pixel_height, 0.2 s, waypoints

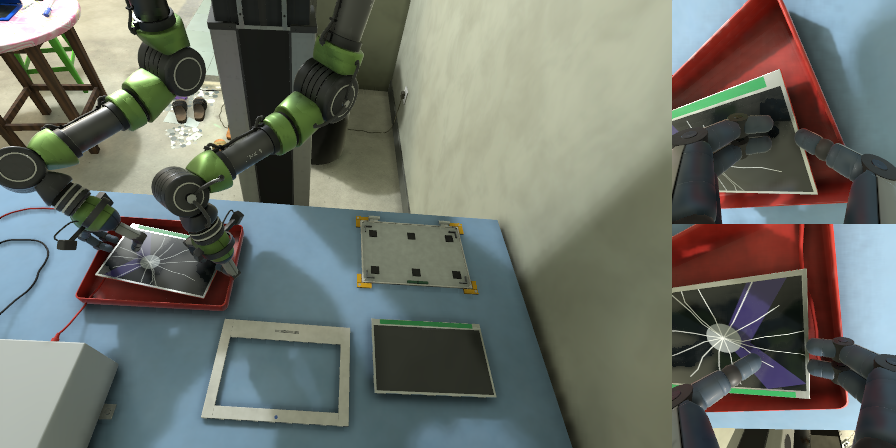R -407 679 407, 15 99 -3, -97 15 19, 43, tips 0 -31 130, 12 29 131, -12 30 130. L -213 684 383, -21 96 16, 79 27 -55, 20, tips 0 19 129, 12 -19 131, -12 -19 131. Base. Camera 712, 7 80 60, 100 -9 0

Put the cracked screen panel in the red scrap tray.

R128248028501500501486t500498500i500493497m500493497 L209262022498501497489t500495496i500497500m500497500 B500500500
